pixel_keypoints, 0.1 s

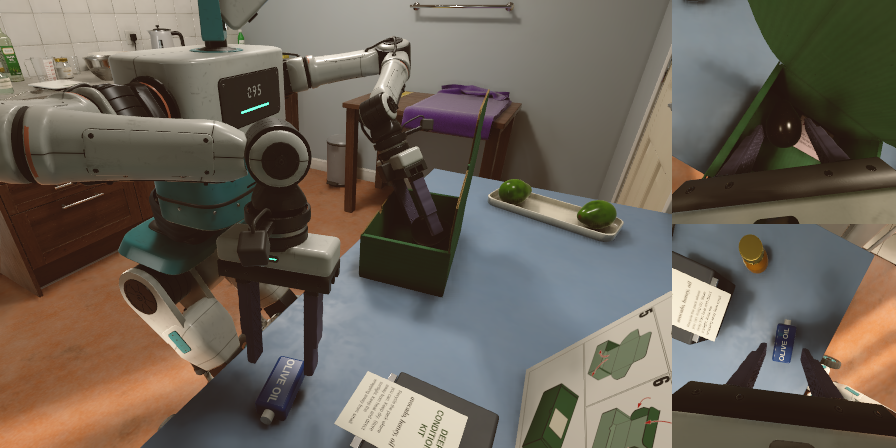R -67 166 490, -3 92 40, -97 -13 22, 63. L 190 6 823, 41 90 14, 23 5 -97, 76. Base. Camera 438, 1 -88 -48

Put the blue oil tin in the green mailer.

R443572500 L567425500 B500500500
